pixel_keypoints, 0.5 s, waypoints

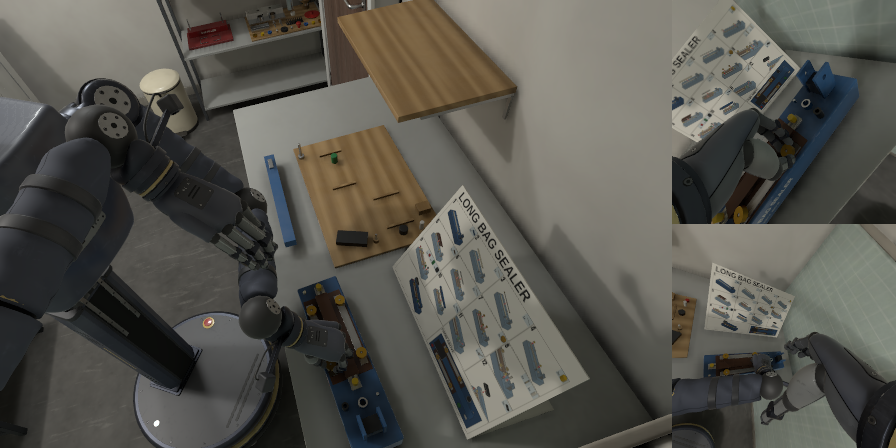R -152 23 613, 8 59 80, 95 20 -24, 96, tips 15 -12 123, 21 106 124, 4 106 125, -13 107 122, -28 104 102. L -12 289 837, 7 60 80, -100 0 9, 12, tips 15 -33 124, 23 -60 125, 3 -59 125, -10 -42 56, -22 -42 51. Camera 931, -8 -59 -80

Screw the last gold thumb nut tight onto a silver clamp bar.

R372442501365510500433534500 L487674501489704502498707501t504467484i497520492m502516491r500499499l501501501
